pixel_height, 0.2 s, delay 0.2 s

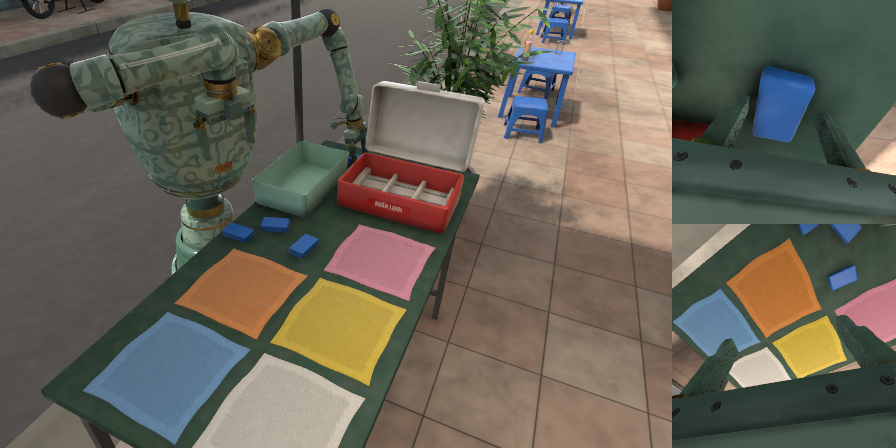R -232 462 931, 0 100 0, 69 0 73, 110. L 110 827 1595, 19 98 -11, 51 0 86, 75. Base. Camera 854, 1 59 81, 100 -2 0

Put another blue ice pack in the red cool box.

R228145392 L359156025500500500500 B500500500
